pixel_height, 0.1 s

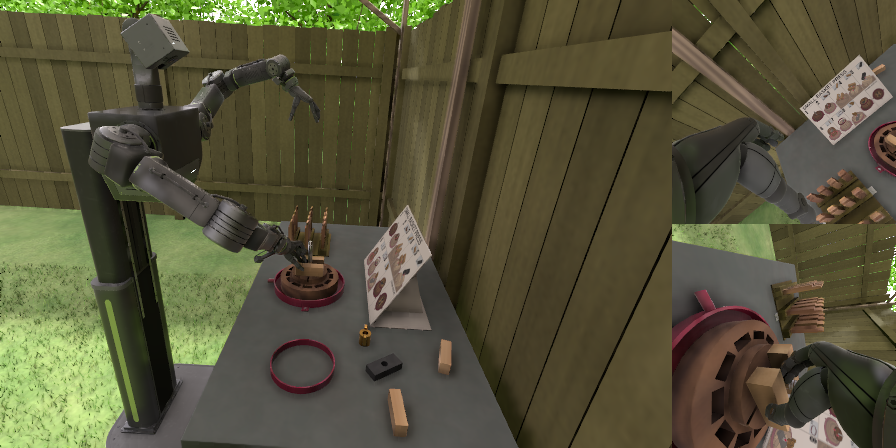R -86 609 1056, 61 79 0, 1 -1 100, 34, tips 12 16 104, 20 62 105, 5 62 105, -8 35 48, -18 35 43. L -113 155 1358, 0 100 0, -100 0 2, 81, tips 13 10 103, 18 -89 104, 3 -90 105, -11 -90 102, -24 -88 86. Base. Camera 715, 2 39 92, 100 -5 0

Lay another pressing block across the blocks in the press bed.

R301257132500500500502t501499500i500501500m500501500r500499506l501498505 L303118560 B500500500
